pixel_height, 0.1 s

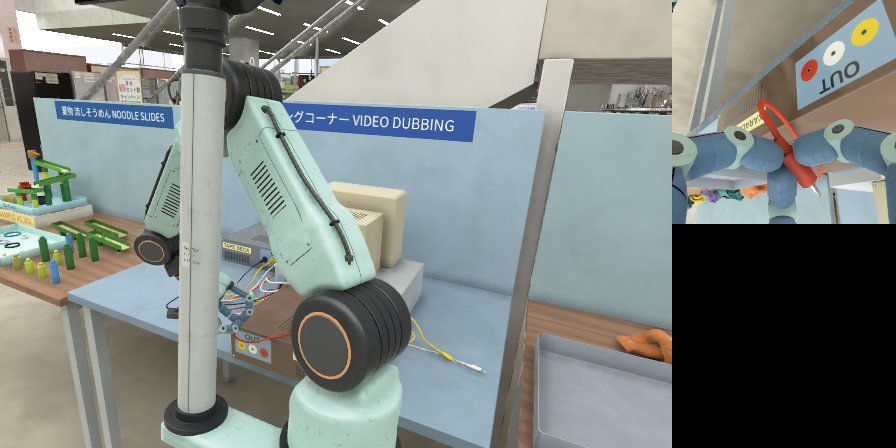R -188 473 780, 58 80 16, 17 -31 93, 7, tips 0 -9 131, 14 7 132, -9 3 131. Base. Camera 622, 1 29 96, 100 -4 0

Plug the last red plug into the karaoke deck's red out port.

R244339109501503499493t500506496i487493491m510498494 B500500500
